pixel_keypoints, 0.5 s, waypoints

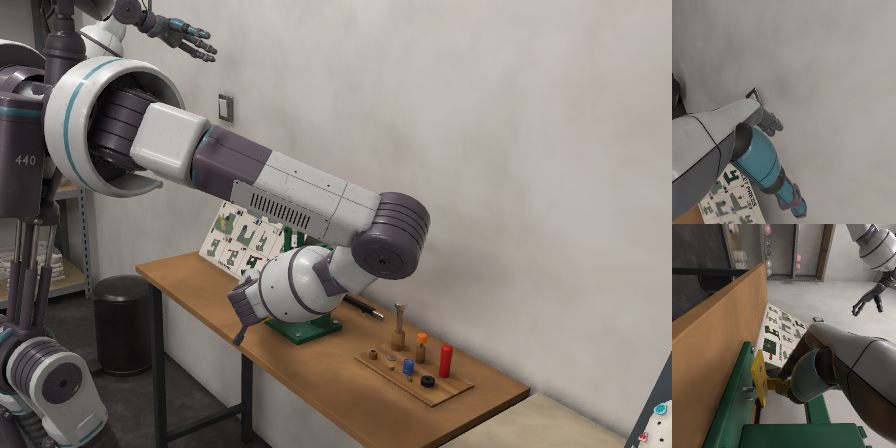R -142 176 1732, 55 24 80, -62 -53 58, 0, tips 22 47 153, 25 66 155, 9 56 78. L -374 -524 2021, 94 33 2, 6 -12 -99, 119, tips 21 14 152, 30 -130 154, 6 -130 154. Base. Camera 837, 5 -94 -33

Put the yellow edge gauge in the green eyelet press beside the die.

R417591504449606504444599504t501515495i502485494m500500500 L333211500369218500375244500t500500500m500500500 B500500500
